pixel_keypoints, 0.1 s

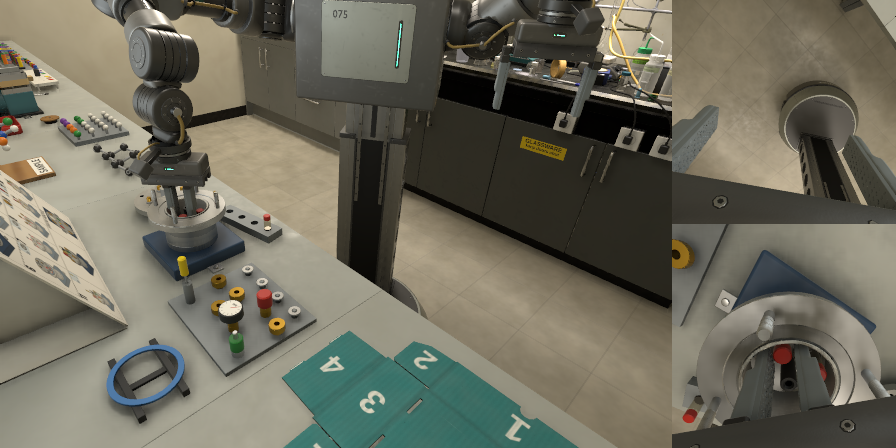R -290 -18 804, -2 85 53, -100 -4 1, 19. L 325 -194 684, -3 84 53, -96 -16 21, 110. Base. Camera 517, 3 -84 -53

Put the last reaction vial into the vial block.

R337395497359483498338482498 L721200500 B500500500
